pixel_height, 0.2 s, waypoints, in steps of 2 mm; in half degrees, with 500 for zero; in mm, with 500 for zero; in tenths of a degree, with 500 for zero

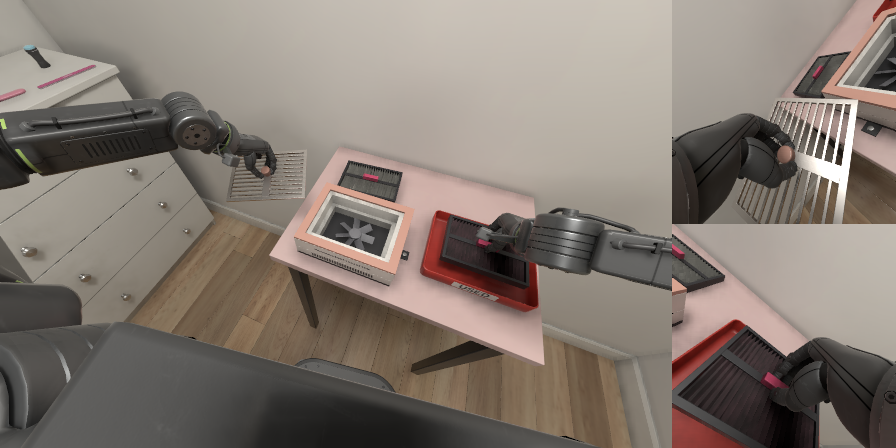R 328 449 263, -1 100 4, 44 -3 90, 8, tips 13 28 104, 21 48 106, 5 49 105, -8 35 47, -18 35 42. L -175 409 438, 0 100 0, -62 0 -79, 10, tips 14 -31 103, 23 -55 105, 4 -51 105, -8 -36 47, -18 -35 43. Base. Camera 1325, 0 82 57, 100 0 0

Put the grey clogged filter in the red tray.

R488243437500499500492t501509497i499494498m500496498r500500500l501499501 L262171458501501499490t500496499i498505499m501501499r500500500l500500500 B500500500
